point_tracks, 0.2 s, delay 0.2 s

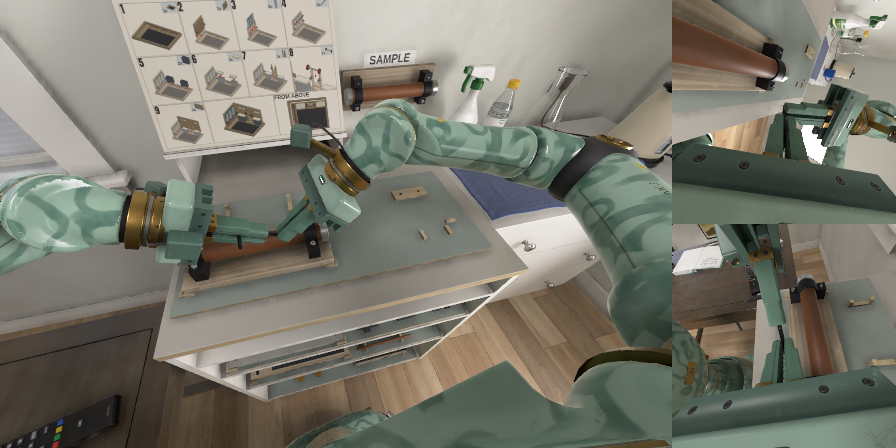R -80 11 391, -71 61 35, -33 -72 61, 4. L -120 14 372, 80 13 58, 50 -68 -53, 4. Base. Head -20 49. Camera 444, 0 -65 -76
0: (338.4, 180.1, 0.350)
1: (287.0, 235.7, 0.384)
2: (283.9, 224.5, 0.399)
10: (161.5, 221.8, 0.302)
11: (259.3, 226.9, 0.365)
12: (254.2, 237.5, 0.378)
base: (0.000, 0.000, 0.000)
head: (-0.352, 0.862)

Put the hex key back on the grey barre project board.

0: (339.1, 180.3, 0.351)
1: (287.3, 234.8, 0.386)
2: (284.8, 225.5, 0.398)
10: (159.1, 221.9, 0.301)
11: (259.9, 221.7, 0.358)
12: (250.5, 241.4, 0.383)
